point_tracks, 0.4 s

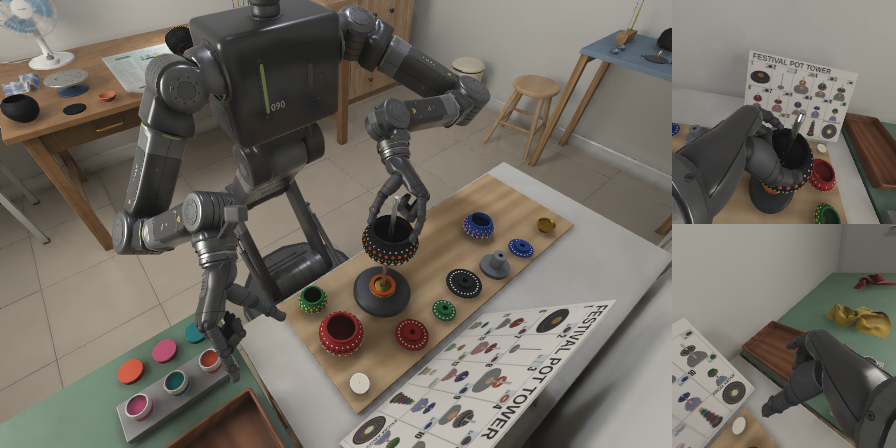R -122 185 543, 65 73 22, -51 63 -59, 68, tips 15 -9 124, 15 103 125, 6 44 74, -10 40 66, -21 39 59. L 111 6 680, -39 92 7, -84 -39 38, 50, tips 15 -3 124, 15 -91 125, 6 -45 62, -10 -43 56, -22 -42 51. Base. Camera 1515, -1 -68 -73
0: (199.4, 289.2, 0.516)
1: (273.4, 319.9, 0.569)
2: (237.1, 367.0, 0.517)
3: (0.015, -0.009, 0.124)
4: (0.015, 0.103, 0.125)
5: (0.006, 0.044, 0.074)
6: (-0.010, 0.040, 0.066)
7: (-0.021, 0.039, 0.059)
10: (417.2, 168.5, 0.671)
11: (376.1, 219.0, 0.693)
12: (408.4, 233.1, 0.667)
13: (0.015, -0.003, 0.124)
14: (0.015, -0.091, 0.125)
15: (0.006, -0.045, 0.062)
16: (-0.010, -0.043, 0.056)
17: (-0.022, -0.042, 0.051)
base: (0.000, 0.000, 0.000)

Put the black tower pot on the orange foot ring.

0: (199.5, 289.2, 0.516)
1: (273.4, 320.0, 0.569)
2: (237.2, 367.0, 0.518)
4: (0.015, 0.102, 0.125)
6: (-0.010, 0.040, 0.067)
7: (-0.022, 0.039, 0.059)
10: (410.9, 199.8, 0.731)
11: (376.4, 247.0, 0.750)
12: (399.4, 257.7, 0.729)
13: (0.016, -0.018, 0.125)
14: (0.016, -0.077, 0.126)
15: (0.006, -0.044, 0.063)
16: (-0.010, -0.042, 0.056)
17: (-0.021, -0.041, 0.051)
